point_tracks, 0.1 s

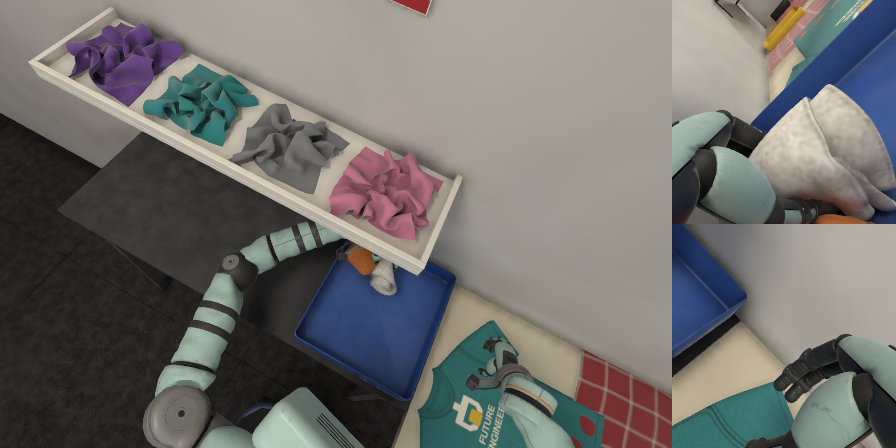R 339 305 814, -12 45 89, 46 -77 45, 43, tips 12 11 105, 17 67 105, 3 67 105. L 138 115 987, 11 52 85, -94 -23 26, 17, tips 13 -22 105, 18 -54 106, 3 -50 106. Base. Camera 1776, 12 -45 -89
0: (514.2, 350.7, 0.707)
1: (480.6, 370.9, 0.800)
2: (488.2, 345.0, 0.828)
3: (0.012, 0.011, 0.105)
4: (0.017, 0.067, 0.105)
5: (0.003, 0.067, 0.105)
10: (385.8, 244.5, 0.885)
11: (378.6, 263.2, 0.992)
12: (391.8, 266.7, 0.982)
13: (0.013, -0.022, 0.105)
14: (0.018, -0.054, 0.106)
15: (0.003, -0.050, 0.106)
base: (0.000, 0.000, 0.000)

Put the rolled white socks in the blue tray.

0: (514.0, 350.7, 0.707)
1: (480.5, 370.9, 0.799)
2: (488.1, 345.0, 0.828)
4: (0.017, 0.066, 0.105)
5: (0.003, 0.066, 0.105)
10: (390.5, 247.4, 0.891)
11: (382.1, 265.2, 0.997)
12: (389.7, 267.5, 0.993)
13: (0.013, -0.025, 0.105)
14: (0.018, -0.053, 0.105)
15: (0.003, -0.049, 0.105)
